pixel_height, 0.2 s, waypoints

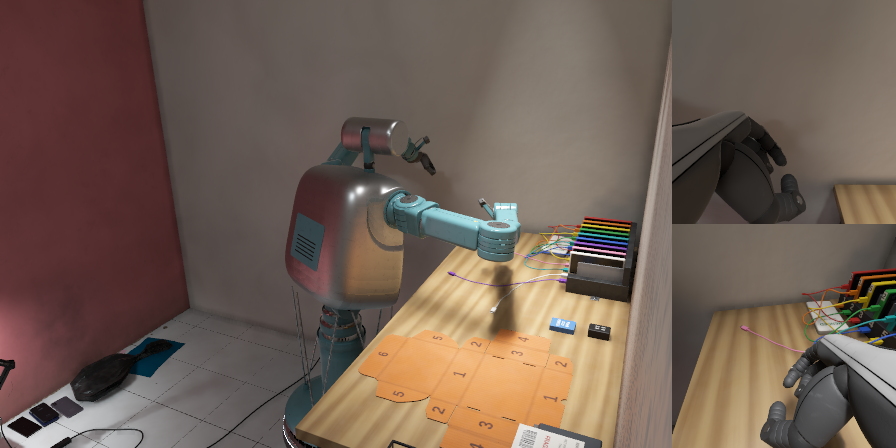R 489 713 1720, -42 78 47, 85 16 50, 11, tips 18 28 107, 17 66 108, 6 44 74. L 361 555 2071, 61 79 -9, -15 0 -99, 6, tips 18 -32 107, 18 -62 108, 6 -43 74. Base. Camera 804, -2 34 94, 100 5 0

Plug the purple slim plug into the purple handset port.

R484245078507477490501t500500500i501499500m500500500 L434173249500500500499t500500500i500500500m500500501 B500500500
